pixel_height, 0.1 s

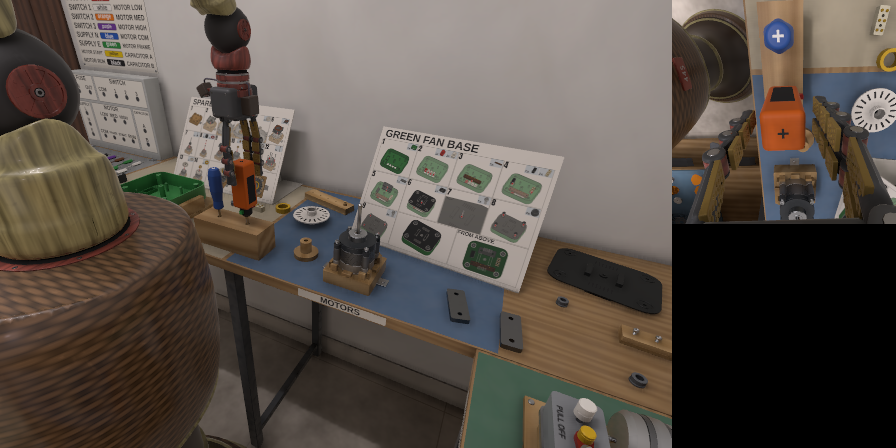R -201 281 743, 0 100 -1, 42 1 91, 64. Base. Camera 484, 1 48 88, 100 -3 0

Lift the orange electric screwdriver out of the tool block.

R242175193501500500500 B500500500
